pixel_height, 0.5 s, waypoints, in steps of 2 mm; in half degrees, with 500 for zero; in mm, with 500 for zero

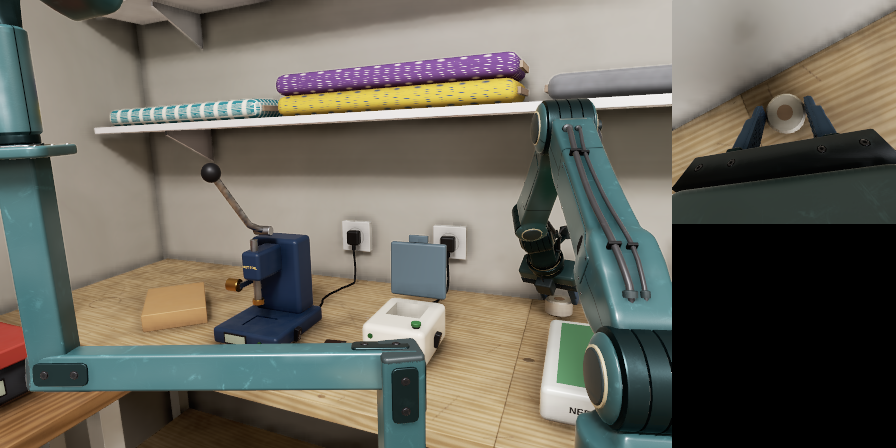R 480 385 1009, 46 73 50, 73 0 -68, 54. Camera 1288, -1 20 98, 100 4 0

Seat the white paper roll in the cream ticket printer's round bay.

R508283483500448500495
